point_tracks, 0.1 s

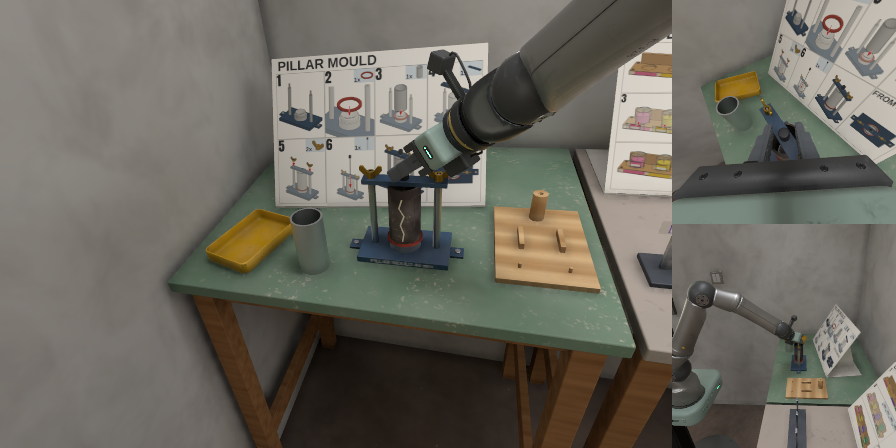R 104 -85 632, -46 27 85, 71 -46 53, 31. Camera 460, -11 -82 -57
0: (460.0, 130.7, 0.531)
1: (393.1, 173.8, 0.619)
2: (413.9, 160.8, 0.646)

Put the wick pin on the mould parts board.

0: (459.9, 130.9, 0.530)
1: (399.7, 169.7, 0.627)
2: (407.9, 164.5, 0.637)
